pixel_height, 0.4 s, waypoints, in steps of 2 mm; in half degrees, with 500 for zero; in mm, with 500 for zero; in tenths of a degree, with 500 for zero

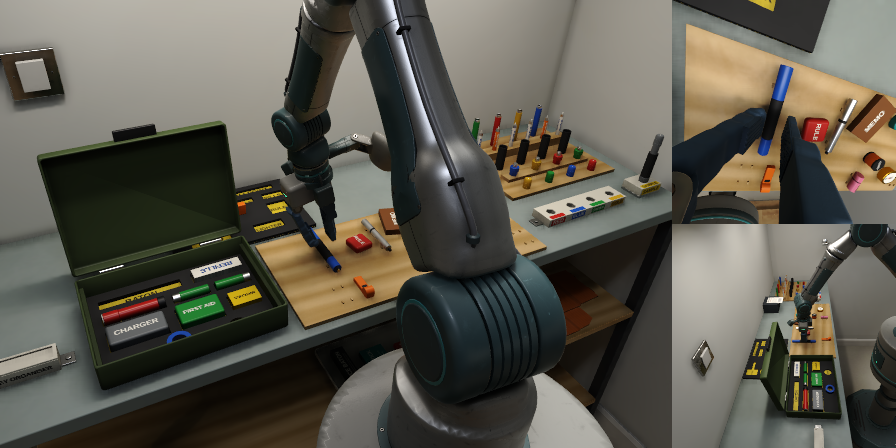R -3 656 903, 19 98 9, 88 -21 43, 24. Base. Camera 1572, 1 57 82, 100 -2 0

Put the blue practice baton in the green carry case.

R325245443500500500500 B500500500
